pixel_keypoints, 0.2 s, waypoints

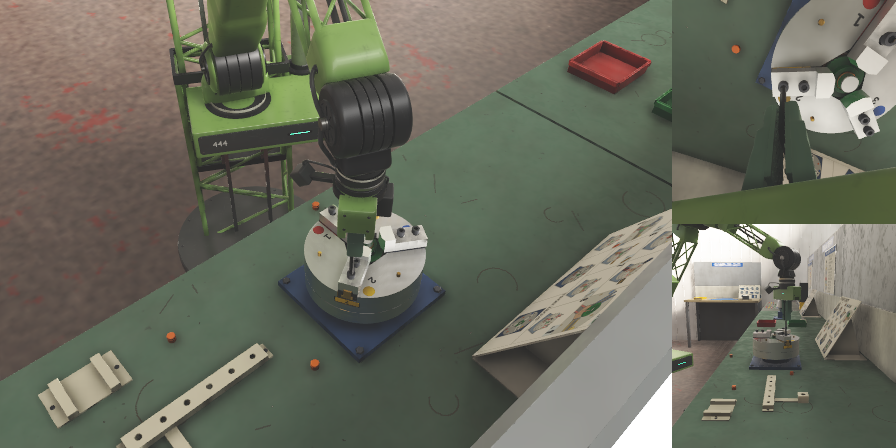R 27 42 863, -2 70 72, 9 -71 69, 5. Base. Camera 838, 2 -70 -72

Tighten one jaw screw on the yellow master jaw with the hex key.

R522452499515549502520535497 B500500500
